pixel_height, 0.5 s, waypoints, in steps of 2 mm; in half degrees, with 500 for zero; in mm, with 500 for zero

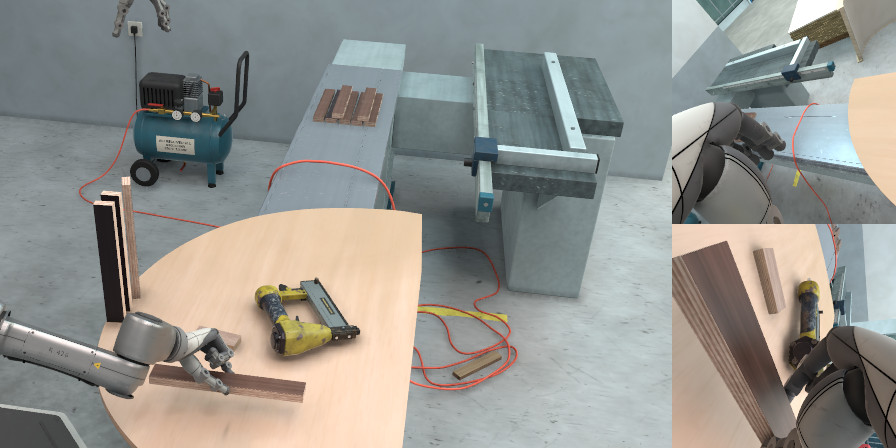R -166 1044 1211, 63 77 -9, 13 1 99, 20, tips 14 25 134, 17 74 135, 7 48 68, -11 46 60. L -435 570 1897, 0 100 0, -80 0 -60, 104, tips 9 10 133, 25 -112 135, 6 -113 135, -11 -113 131. Camera 1986, 2 49 87, 100 -4 0

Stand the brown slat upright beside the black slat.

R225376474501500499486t504542483i507457480m500500500r500501500 L141028708500500500500
